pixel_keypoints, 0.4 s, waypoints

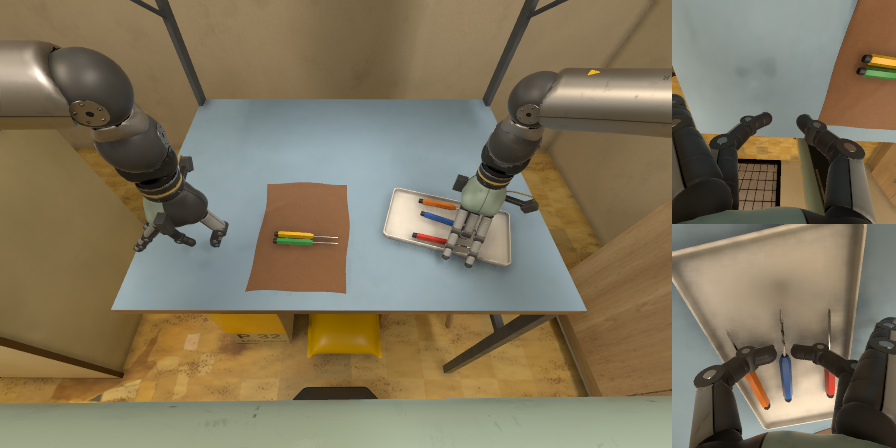R 287 6 684, -3 62 79, -40 71 -58, 14, tips 0 -17 129, 23 100 131, 0 15 130, -23 99 132. L -253 31 570, 0 57 82, 100 1 -1, 28, tips 0 24 145, 23 -103 129, 0 -22 147, -23 -103 129. Base. Camera 576, 0 -57 -82

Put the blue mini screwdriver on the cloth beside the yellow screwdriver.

R645451512626497513623516508t500499500i500503498m500500500r500504496 L337463500379523501351523501t500500500i500501500m500500499r500501500 B500501500
